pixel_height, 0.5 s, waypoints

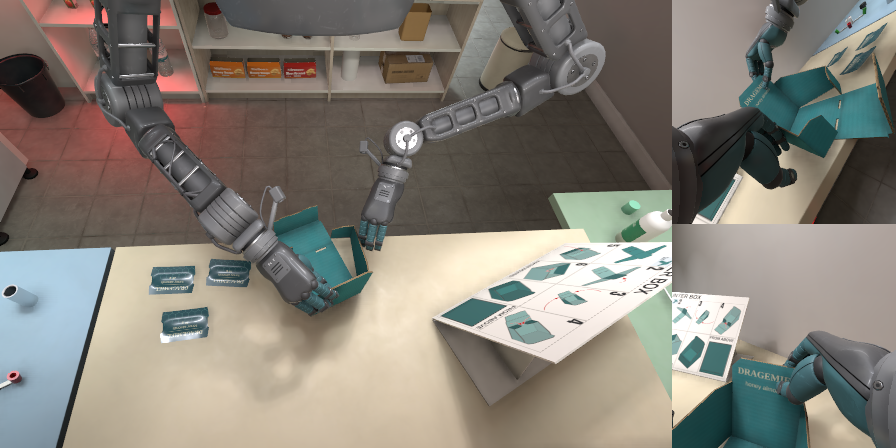R 28 609 222, 63 78 -4, 39 -36 -85, 0, tips 15 42 122, 19 55 125, 4 53 124, -13 51 121. L 122 687 384, 1 96 -27, 38 24 89, 30, tips 15 -24 125, 21 -69 125, 4 -70 125, -12 -70 122. Camera 745, 6 86 51, 100 -7 0

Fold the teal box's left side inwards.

R327291127500500501500t493512495i500486494m501493497r501499499 L335241056488480510499t500500500i500500500m500499500r500500500
